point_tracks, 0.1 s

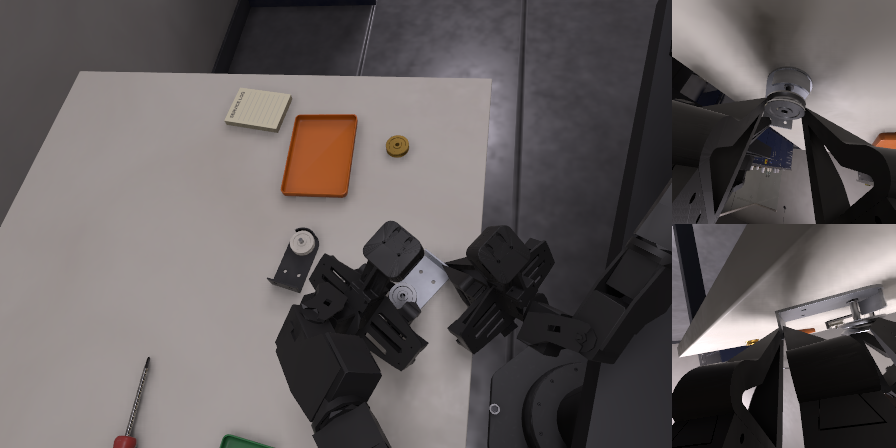R 149 58 636, -50 -27 82, -70 68 -20, 2. L 83 92 617, 56 -5 83, -68 -60 42, 35. Camera 640, -18 -43 -88
0: (523.2, 304.4, 0.537)
1: (454.0, 261.0, 0.638)
2: (443.1, 272.6, 0.634)
10: (349.9, 314.3, 0.518)
11: (384.4, 280.7, 0.629)
12: (416.0, 309.3, 0.606)

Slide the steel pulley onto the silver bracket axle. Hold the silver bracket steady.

0: (523.1, 304.3, 0.537)
1: (453.7, 261.4, 0.638)
2: (443.6, 272.1, 0.634)
10: (351.5, 312.9, 0.519)
11: (387.6, 281.9, 0.628)
12: (413.4, 305.0, 0.610)
